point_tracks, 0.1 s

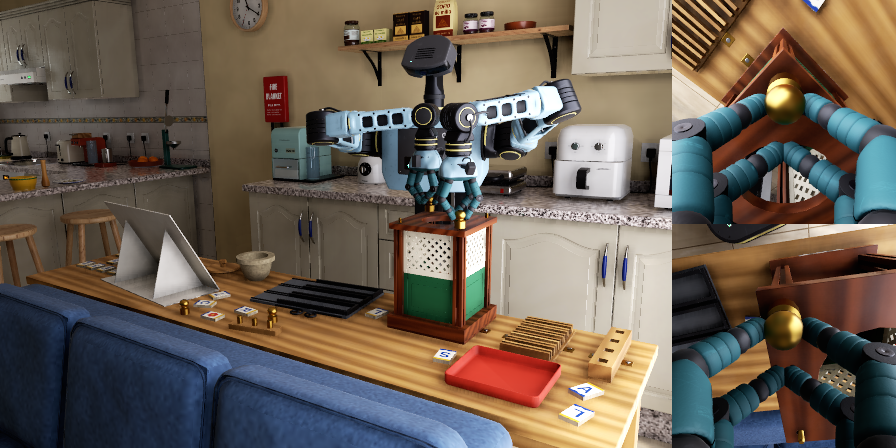R 239 -64 1543, 3 98 20, 73 12 -67, 18, tips 19 -17 131, 19 17 131, -19 5 126, -19 -5 126. L 284 -26 1359, 2 98 20, -99 5 -12, 18, tips 19 17 130, 19 -17 130, -19 -5 126, -19 5 126. Base. Camera 556, -2 -98 -20
0: (424.9, 153.8, 1.519)
1: (418.7, 198.4, 1.555)
2: (430.8, 199.7, 1.530)
3: (0.019, -0.017, 0.131)
4: (0.019, 0.017, 0.131)
5: (-0.019, 0.005, 0.126)
6: (-0.019, -0.005, 0.126)
10: (457.1, 160.6, 1.335)
11: (448.5, 212.2, 1.356)
12: (464.0, 211.5, 1.361)
13: (0.019, 0.017, 0.130)
14: (0.019, -0.017, 0.130)
15: (-0.019, -0.005, 0.126)
16: (-0.019, 0.005, 0.126)
base: (0.000, 0.000, 0.000)

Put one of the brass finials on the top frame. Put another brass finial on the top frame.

0: (425.1, 153.6, 1.518)
1: (420.9, 198.4, 1.550)
2: (428.6, 199.3, 1.534)
3: (0.019, -0.010, 0.128)
4: (0.019, 0.005, 0.125)
5: (-0.019, -0.002, 0.122)
6: (-0.019, 0.002, 0.122)
10: (458.2, 160.9, 1.334)
11: (452.3, 212.3, 1.358)
12: (462.1, 212.0, 1.359)
13: (0.018, -0.004, 0.121)
14: (0.018, 0.016, 0.111)
15: (-0.019, 0.013, 0.115)
16: (-0.019, -0.013, 0.115)
